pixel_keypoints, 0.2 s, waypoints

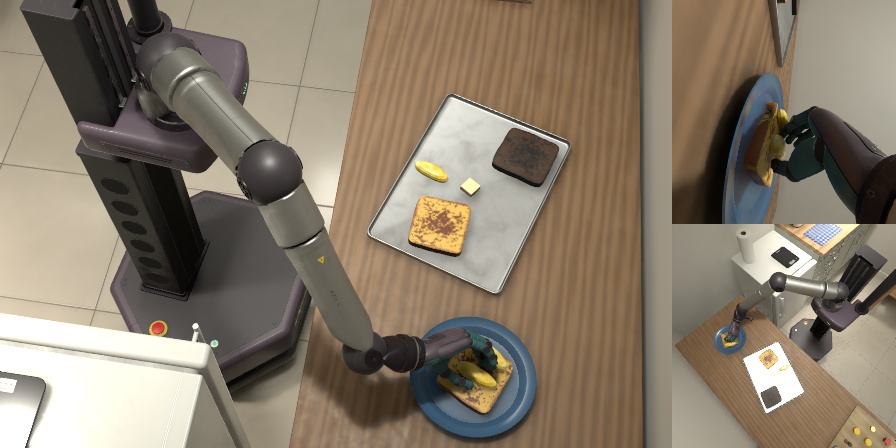R 250 268 1556, 67 67 33, 62 -74 24, 33, tips 15 23 125, 21 71 126, 4 71 125, -13 70 122, -28 73 110. Base. Camera 2355, -2 -48 -88

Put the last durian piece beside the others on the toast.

R595657498627738498646700499t500500500i500500500m500499500r500500500l500500500 B500500500
